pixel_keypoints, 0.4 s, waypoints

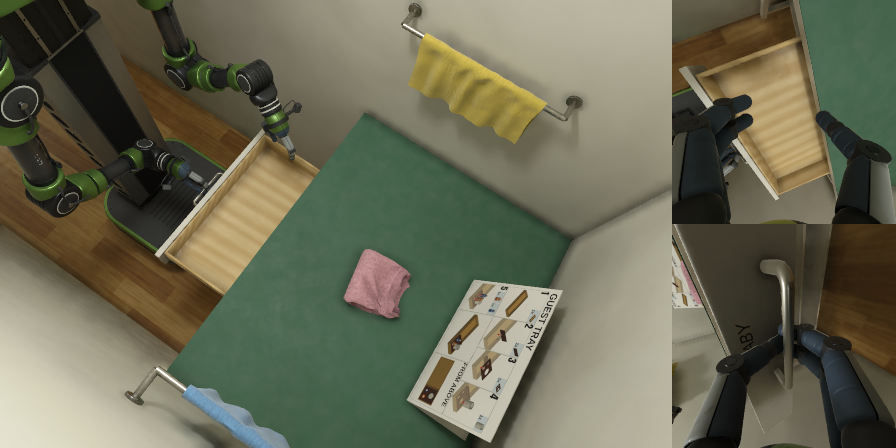R -431 -116 1551, 73 55 41, -52 6 85, 0, tips 0 -1 142, 12 3 144, -12 3 145. L -155 -235 1376, 9 44 89, 54 73 -41, 70, tips 0 45 145, 12 -43 147, -12 -42 147. Base. Camera 2170, 9 -33 -94

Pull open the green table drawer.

R339413500370444500369445500t500516490i500488494m500487493 L439344500456398498439366501t500501500m500499500 B500500500
